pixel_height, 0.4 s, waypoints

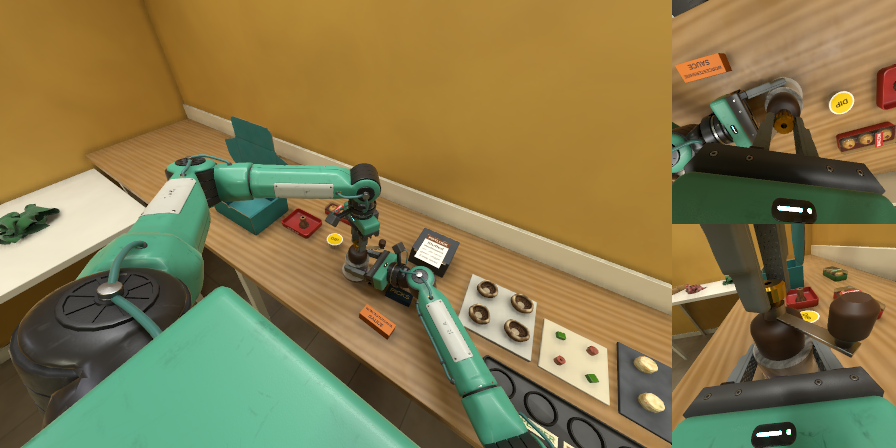R 61 630 480, -79 25 56, 58 0 82, 73. L 64 546 477, 0 100 0, -43 0 90, 29. Base. Head 37 44. Camera 688, 0 70 71, 100 0 0

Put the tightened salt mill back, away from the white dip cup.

R355259059500500500492 L358242140500418500516 B500500500
